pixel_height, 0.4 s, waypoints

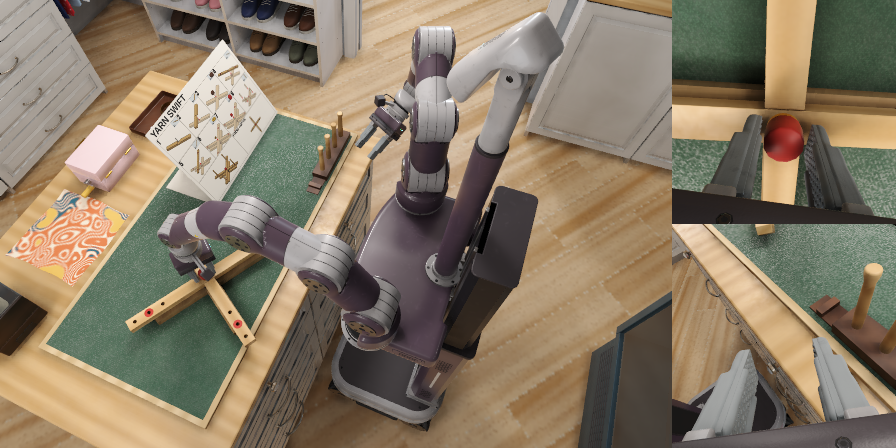R 52 1063 886, -65 58 -49, -61 1 80, 46. L -394 1123 526, 0 100 0, -87 0 -50, 37. Base. Camera 1214, -3 86 51, 100 3 0

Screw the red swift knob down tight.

R365148151 L203272090501397500500 B500500500
